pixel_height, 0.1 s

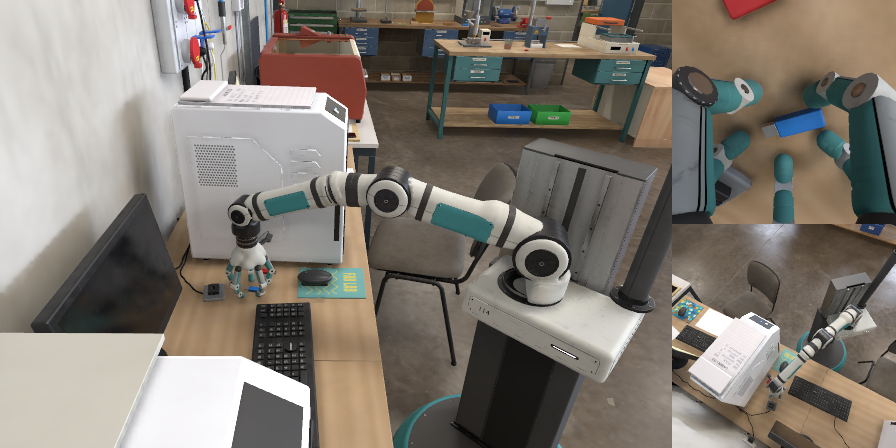R -228 845 1114, 0 100 0, 11 0 -99, 62, tips 0 -40 146, 35 -11 146, 22 31 146, -23 31 145, -37 -12 145. Camera 859, 1 49 87, 100 -2 0

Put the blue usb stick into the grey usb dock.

R250286010500501500493t500507501i498501501m498497501r502498501l502501501
